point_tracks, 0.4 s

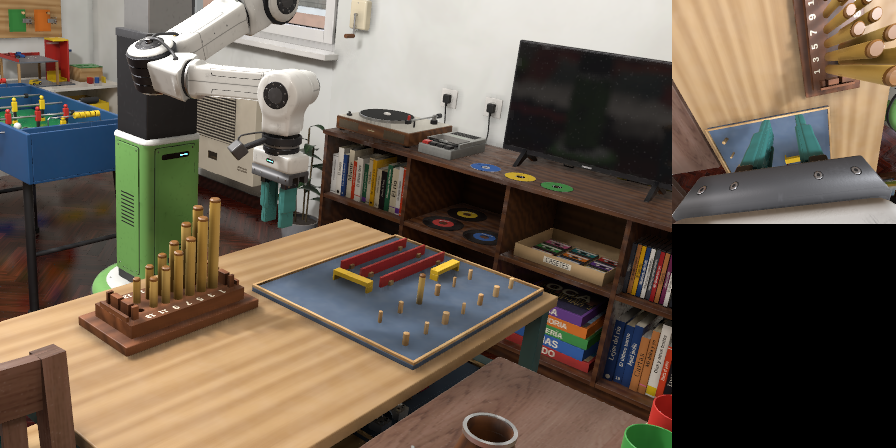R -106 -12 1337, -8 94 33, -73 -28 62, 32. Base. Camera 658, 8 -94 -33
0: (280.1, 151.1, 1.297)
1: (286.2, 220.2, 1.321)
2: (266.2, 212.1, 1.353)
base: (0.000, 0.000, 0.000)

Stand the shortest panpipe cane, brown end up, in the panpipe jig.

0: (333.0, 155.9, 1.336)
1: (339.6, 222.4, 1.363)
2: (316.5, 215.4, 1.390)
